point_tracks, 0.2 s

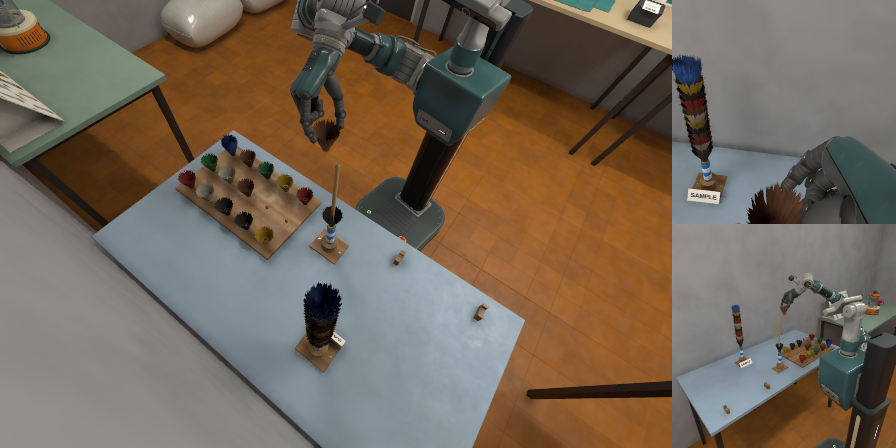R -19 -186 619, 23 76 61, -78 52 -35, 32, tips 15 15 125, 15 80 125, 6 43 70, -10 40 62, -21 40 56. Base. Camera 898, 6 -49 -87
0: (308.4, 63.2, 0.546)
1: (335.6, 123.1, 0.628)
2: (314.8, 133.9, 0.609)
3: (0.015, 0.015, 0.125)
4: (0.015, 0.080, 0.125)
5: (0.006, 0.043, 0.070)
6: (-0.010, 0.040, 0.062)
7: (-0.021, 0.040, 0.056)
base: (0.000, 0.000, 0.000)

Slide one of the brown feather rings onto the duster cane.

0: (317.2, 72.9, 0.541)
1: (340.6, 133.6, 0.621)
2: (325.7, 141.6, 0.607)
3: (0.015, 0.019, 0.125)
4: (0.015, 0.077, 0.125)
